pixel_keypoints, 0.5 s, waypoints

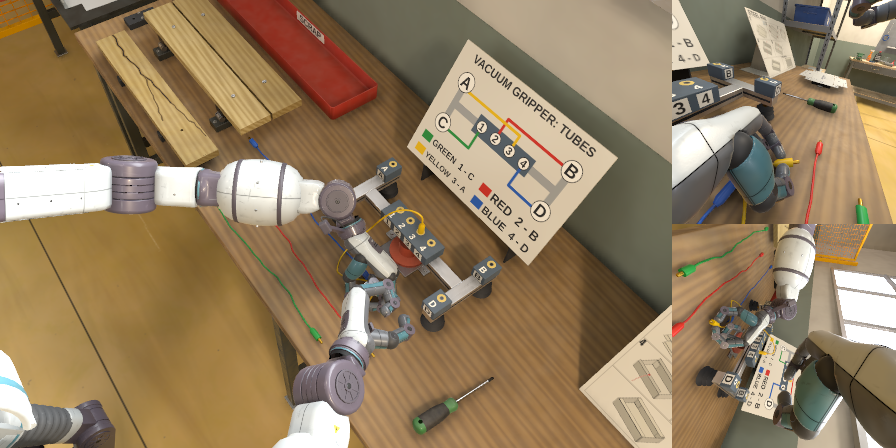R 124 152 1102, 84 -7 54, -36 -81 46, 9, tips 24 37 134, 26 79 135, 9 54 93. L 68 187 1348, -19 94 29, -96 -24 14, 0, tips 25 -42 133, 27 -70 135, 9 -56 78. Camera 1229, 0 -56 -83

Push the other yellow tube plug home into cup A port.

R513638500571636499563611501i500500500m500499500 L541552502526625502532627503t501497498i500503499m500500501
